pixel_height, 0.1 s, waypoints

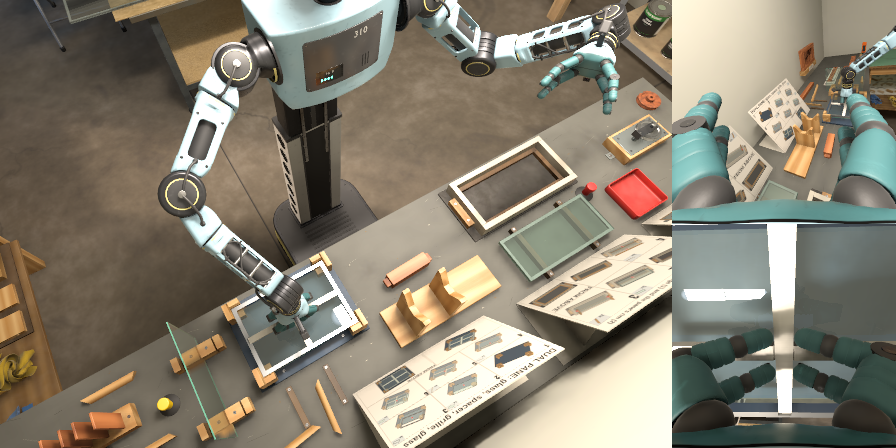R -116 1167 274, 2 100 0, -87 2 -50, 16, tips 19 -16 108, 19 16 108, -19 16 108, -19 -16 108. L 502 715 637, -52 7 -85, -82 23 52, 112, tips 19 66 131, 19 -66 131, -19 -66 131, -19 66 131. Base. Camera 1210, 0 90 43, 100 0 0

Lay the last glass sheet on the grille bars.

R293317058500500500499t500500500i500500500m500500500r500500500 L576094495 B500500500
